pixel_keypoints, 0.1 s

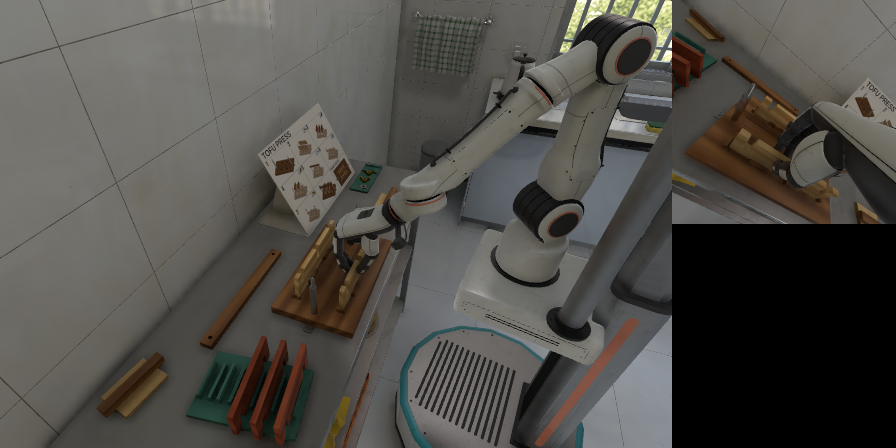R 47 108 996, -1 76 65, -92 -26 28, 8, tips 22 51 177, 34 80 178, 9 81 178, -15 60 80, -31 59 72. Base. Camera 799, 0 -78 -63

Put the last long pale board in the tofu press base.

R520509500523564499511558501t500498500i500502500m500502500r500500500l501500501
